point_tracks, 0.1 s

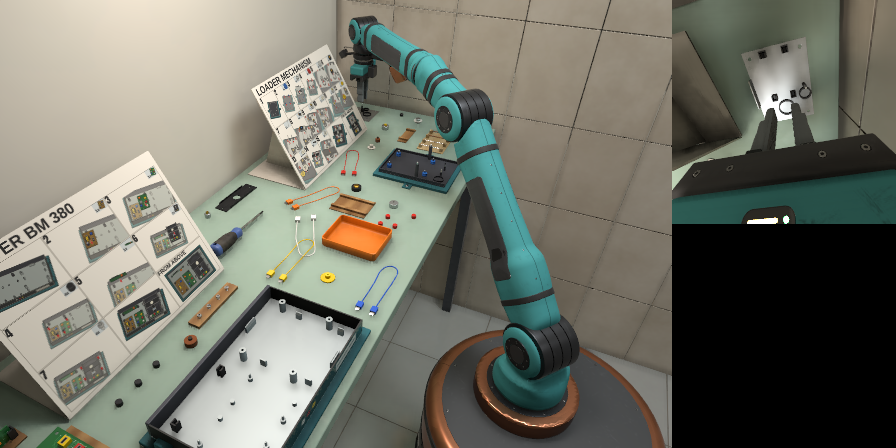R 92 -443 1782, 1 81 59, 44 -53 72, 21. Base. Camera 1613, 0 -81 -59
0: (362.3, 61.4, 1.712)
1: (359.0, 97.8, 1.767)
2: (363.8, 93.6, 1.797)
base: (0.000, 0.000, 0.000)

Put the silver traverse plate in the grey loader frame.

0: (362.0, 62.8, 1.716)
1: (358.6, 99.0, 1.772)
2: (363.4, 94.8, 1.802)
